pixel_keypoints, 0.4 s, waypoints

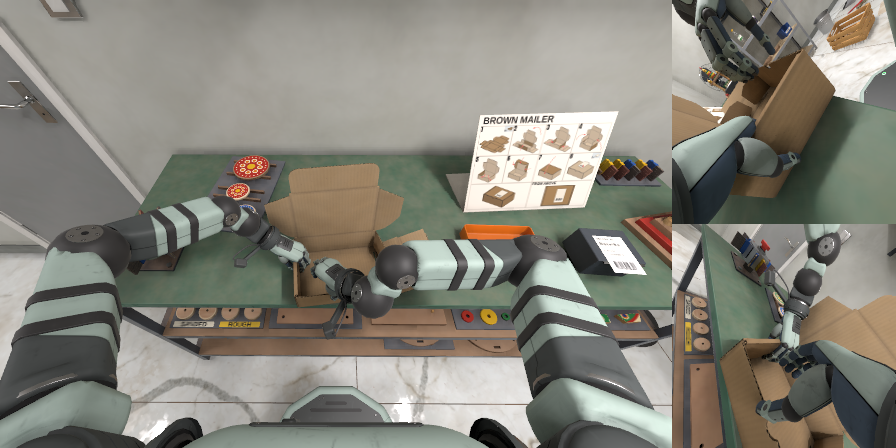R -27 144 616, -11 50 86, -59 -73 35, 53, tips 12 6 104, 17 72 105, 4 72 105, -10 72 102. L -112 123 736, 7 63 78, -98 -8 16, 2, tips 17 -36 104, 18 -52 105, 3 -49 103, -11 -46 101. Base. Head 0 52. Camera 1472, 0 -61 -79

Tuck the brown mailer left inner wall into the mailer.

R529548517530601500515567511t500500500i500500500m500500499r500500500 L451531508457566505463566507t500469481i499521490m500504498r501501500 B500500500 E500499
